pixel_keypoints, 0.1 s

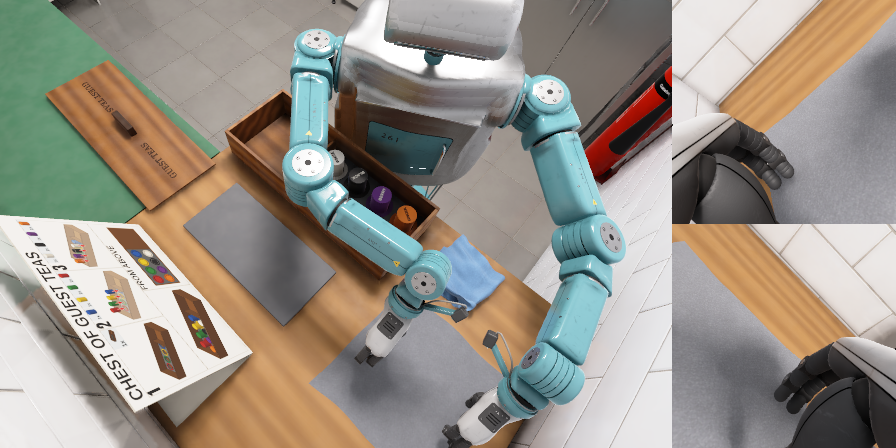R 89 245 774, -3 42 90, -68 65 -33, 48, tips 15 15 124, 21 79 125, 4 78 125. L 237 368 720, -3 43 90, 68 -66 33, 49, tips 15 -15 124, 21 -78 125, 4 -79 125. Base. Camera 844, 3 -43 -90

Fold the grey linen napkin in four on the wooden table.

R552663501552660499533694502t500500500i500500500m500500500 L647790501634763502611810500t500500500i500500500 B500500500
